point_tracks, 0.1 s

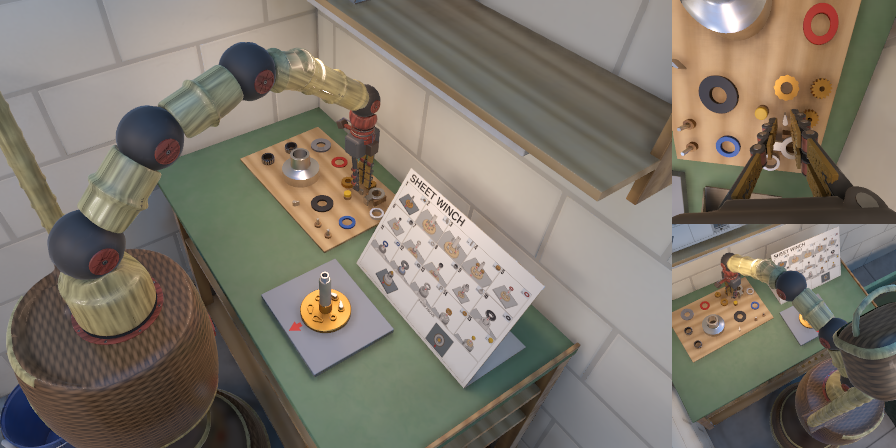R 71 -123 1571, 0 69 72, 70 -51 50, 21. Base. Camera 1104, 0 -69 -72
0: (360.9, 148.5, 1.484)
1: (354.4, 184.4, 1.560)
2: (364.0, 177.7, 1.581)
base: (0.000, 0.000, 0.000)

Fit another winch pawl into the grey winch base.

0: (360.9, 153.4, 1.498)
1: (354.6, 188.7, 1.575)
2: (364.1, 181.9, 1.595)
